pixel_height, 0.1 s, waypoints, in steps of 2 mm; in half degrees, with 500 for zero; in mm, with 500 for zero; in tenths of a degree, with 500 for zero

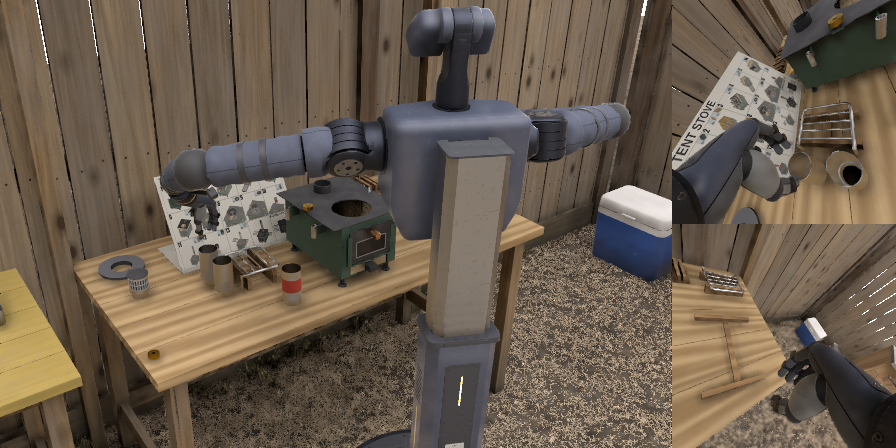R 481 857 2005, -1 100 1, 35 0 94, 28, tips 15 25 124, 21 68 125, 4 69 125, -13 69 122, -28 71 109. L -362 939 1765, 0 100 0, -38 0 -93, 40, tips 15 -19 125, 24 -74 125, 6 -74 125, -10 -40 66, -21 -39 59. Base. Camera 1836, 0 46 89, 100 -1 0

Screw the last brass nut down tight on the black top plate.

R489171489500500500499t500500500i500500500m500500501r500501499l500500500 L180251434500493500501t500500500i500500500m500500500r500500500l501500499 B500500500
